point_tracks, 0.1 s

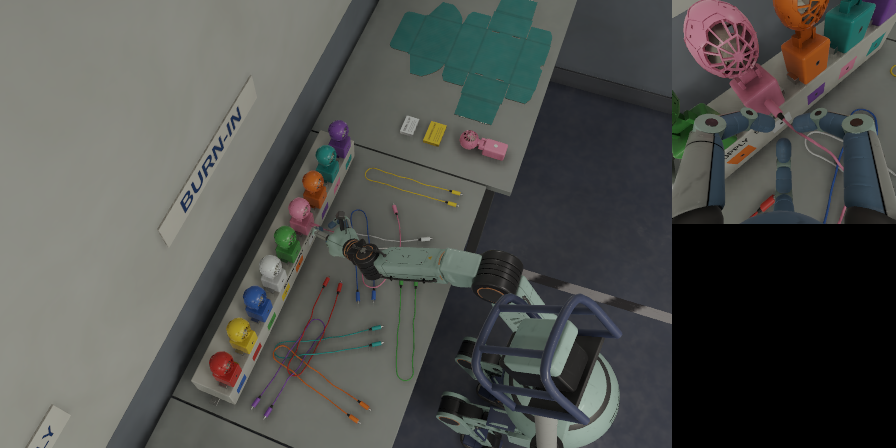R -32 17 1968, -49 -33 81, 82 15 56, 23, tips 0 -20 133, 17 10 133, -17 10 132. Base. Camera 1868, -4 -47 -88
0: (344.7, 243.4, 1.871)
1: (317.9, 227.9, 1.956)
2: (330.1, 230.0, 1.980)
3: (0.000, -0.020, 0.133)
4: (0.017, 0.010, 0.133)
5: (-0.017, 0.010, 0.132)
base: (0.000, 0.000, 0.000)

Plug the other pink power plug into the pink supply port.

0: (348.1, 243.7, 1.864)
1: (321.8, 227.3, 1.949)
2: (333.3, 231.7, 1.974)
4: (0.018, 0.010, 0.132)
5: (-0.017, 0.009, 0.132)
